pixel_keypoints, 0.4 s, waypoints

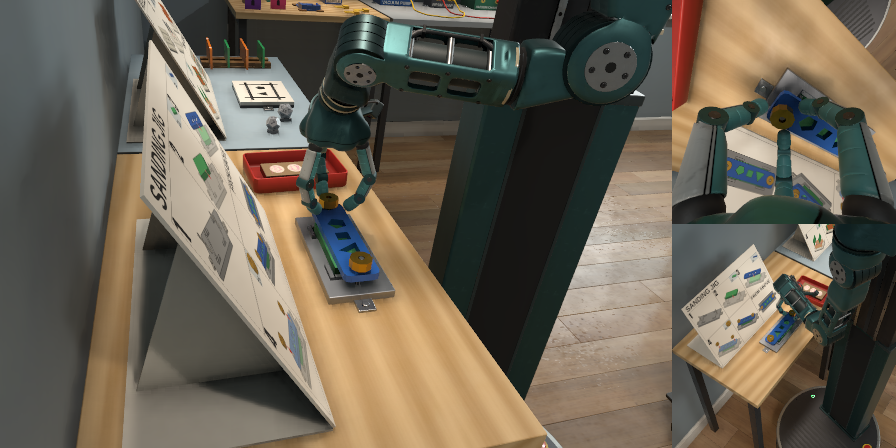R -10 -39 799, -8 86 50, 35 50 -79, 43, tips 0 -30 153, 25 15 153, -26 15 153. Base. Camera 432, 9 -86 -51

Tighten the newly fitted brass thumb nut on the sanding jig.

R500346501477451484508468521t500506500i495497500m506497500 B500500500
